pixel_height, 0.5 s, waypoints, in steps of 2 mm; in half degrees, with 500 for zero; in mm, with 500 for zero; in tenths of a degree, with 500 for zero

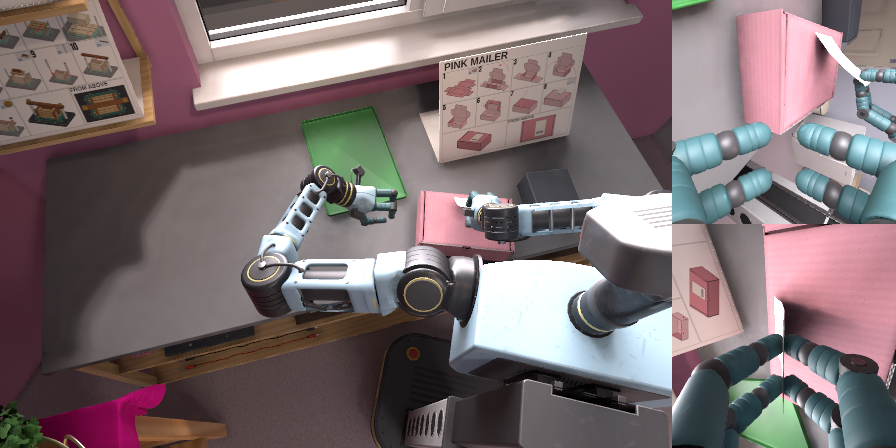R 339 1018 511, 6 83 56, -10 56 -82, 0, tips 19 -6 130, 19 6 130, -19 5 129, -19 -7 130. L 134 1040 509, 82 56 -7, 56 -83 -6, 15, tips 19 16 109, 19 -16 109, -19 -16 109, -19 16 109. Base. Camera 1956, -1 91 42, 100 1 0

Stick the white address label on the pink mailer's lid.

R471226446489500501500t500509496i500490495m500490495r500513494 L392213458500500499499t500500500i500500500m500500500r500500500 B500500500
